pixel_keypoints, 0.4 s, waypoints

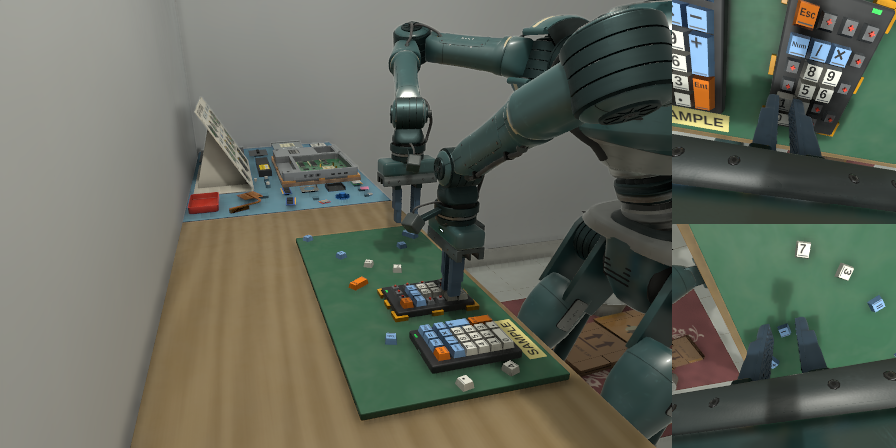R 145 -17 964, 3 93 37, -98 10 -20, 25. L 196 105 789, 3 93 37, -22 -36 91, 13. Base. Camera 447, -3 -93 -37

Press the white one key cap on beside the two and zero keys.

R570402500 L618495501610587498617597504 B500500500
